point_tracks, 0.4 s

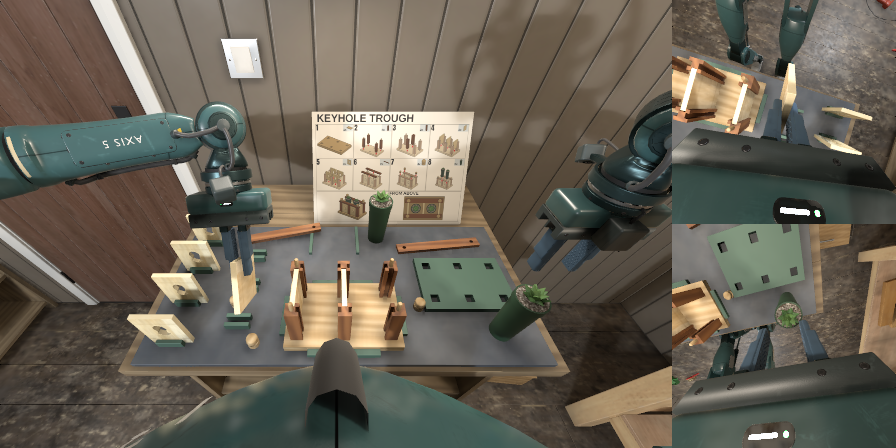R 326 56 402, 0 71 70, 100 0 -1, 42. L -150 68 429, 5 96 26, -100 7 -5, 8. Base. Head 0 45. Camera 554, 0 -71 -71
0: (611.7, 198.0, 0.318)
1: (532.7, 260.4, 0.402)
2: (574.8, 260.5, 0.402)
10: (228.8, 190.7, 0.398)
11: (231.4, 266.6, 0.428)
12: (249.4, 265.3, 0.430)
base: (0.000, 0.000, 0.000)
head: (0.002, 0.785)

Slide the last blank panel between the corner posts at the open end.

0: (611.8, 197.8, 0.318)
1: (532.8, 260.3, 0.402)
2: (574.9, 260.3, 0.402)
10: (229.4, 173.7, 0.420)
11: (254.1, 247.2, 0.425)
12: (266.1, 242.0, 0.432)
